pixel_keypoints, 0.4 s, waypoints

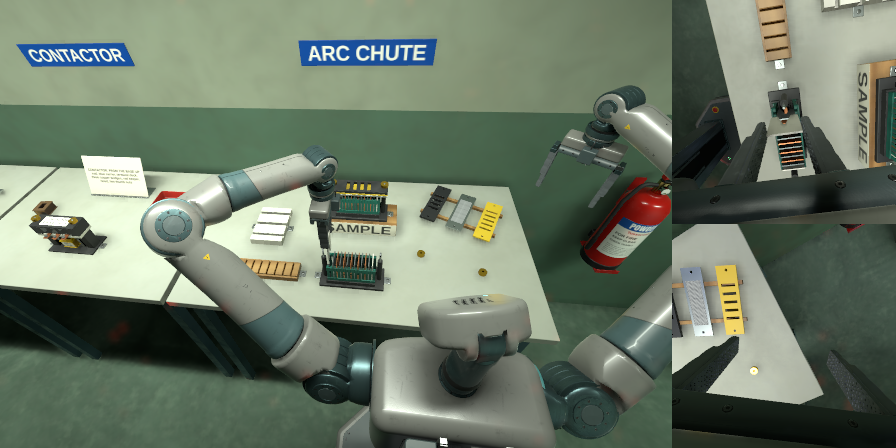R 648 -92 922, 5 68 73, 73 47 -49, 128. L -28 37 948, 4 68 73, 13 -73 67, 50. Base. Camera 923, -6 -68 -73

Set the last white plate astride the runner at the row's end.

R748398499700434500756467499 L486485525492516519488539527 B500500500
